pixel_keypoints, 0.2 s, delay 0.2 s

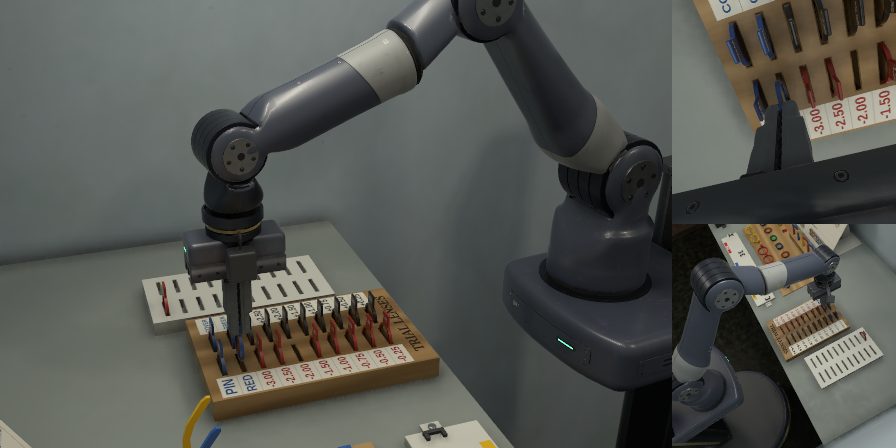R -117 119 1002, 0 91 41, 95 -13 29, 2. Camera 609, 0 -91 -41

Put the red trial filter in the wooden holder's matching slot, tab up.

R400540508396674509411670508
